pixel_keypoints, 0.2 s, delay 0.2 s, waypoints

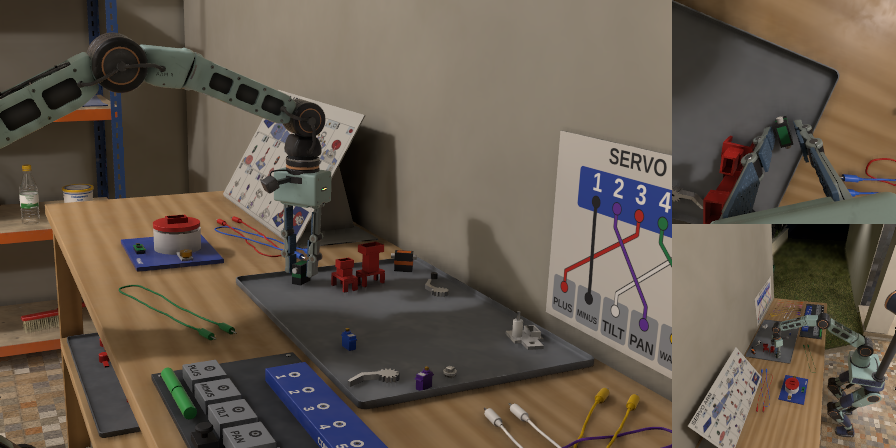R -67 75 1667, -2 97 25, -86 -14 49, 36. Base. Camera 540, 1 -97 -25

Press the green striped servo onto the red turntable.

R466468500469560506461557495 B500500500
